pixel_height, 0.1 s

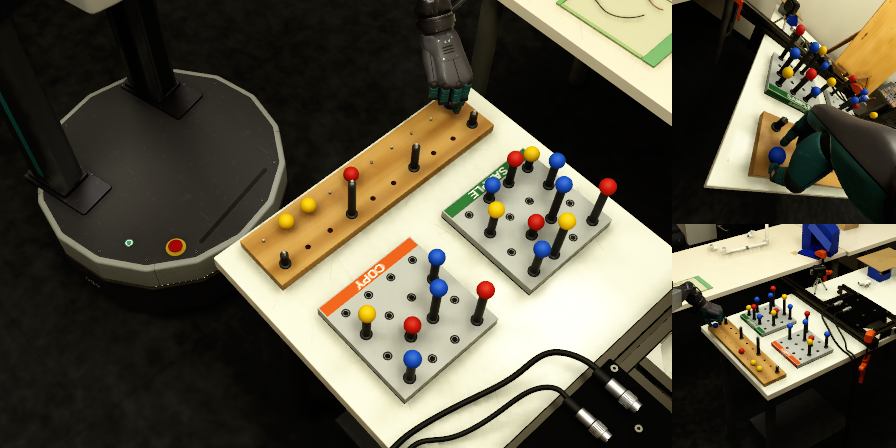R 193 1195 1009, 0 100 0, 35 0 -94, 13, tips 15 26 122, 15 71 123, 6 36 87, -8 31 78, -18 32 71. Base. Camera 1239, -1 85 53, 100 1 0

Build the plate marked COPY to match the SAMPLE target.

R449099038500500500495t500499500i500496500m500500500r500500499l500500500 B500500500
